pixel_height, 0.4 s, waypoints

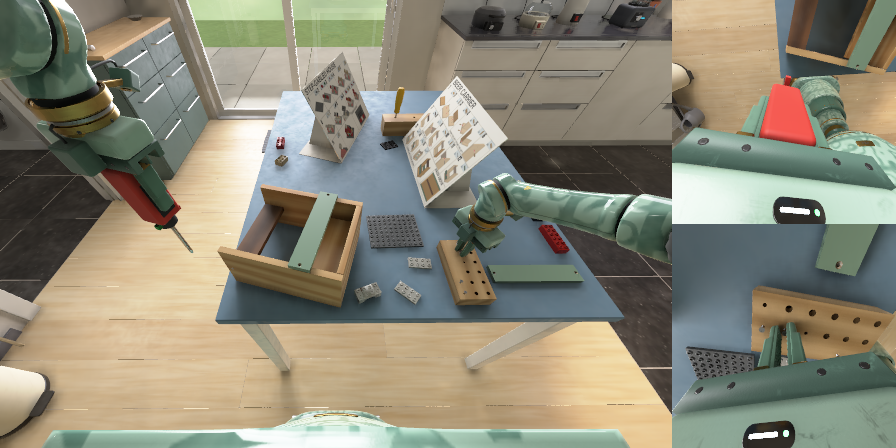R 348 580 392, 0 100 0, 40 0 -92, 10. L -280 265 273, 0 100 1, 96 1 -28, 42. Base. Head 0 50. Camera 630, 0 77 64, 100 0 0

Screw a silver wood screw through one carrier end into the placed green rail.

R462248056500500500490 L147196366500500500490 B500499500
